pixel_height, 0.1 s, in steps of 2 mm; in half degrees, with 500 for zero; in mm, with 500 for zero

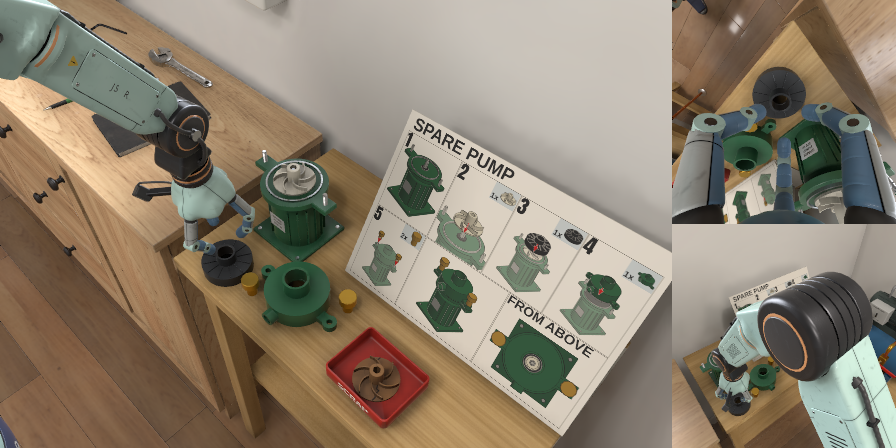R -201 754 645, 9 99 10, 48 -13 87, 47, tips 0 -32 146, 27 16 146, -27 16 147. Camera 1625, -1 75 66, 100 2 0

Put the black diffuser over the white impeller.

R222239426491501509501t500500500i501500500m500500500
